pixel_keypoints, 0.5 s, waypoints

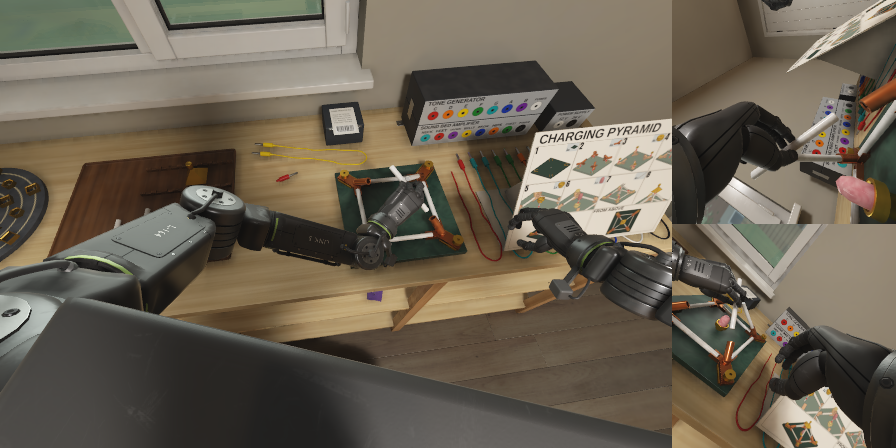R 355 19 567, -7 18 98, -20 -97 17, 20, tips 12 23 104, 20 56 105, 6 55 105, -8 34 56, -18 33 50. L 173 -78 682, 25 -57 78, -69 46 56, 8, tips 13 -28 105, 21 -48 106, 6 -49 105, -9 -35 48, -18 -35 44. Base. Head 12 60. Camera 695, 0 -50 -87

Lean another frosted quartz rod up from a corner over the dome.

R734496500684530499677497501t500499500i500501500m500500500r500500500l500500500 L578501530578460521584454528t500491497i499505498m500503499r500501501l500500500
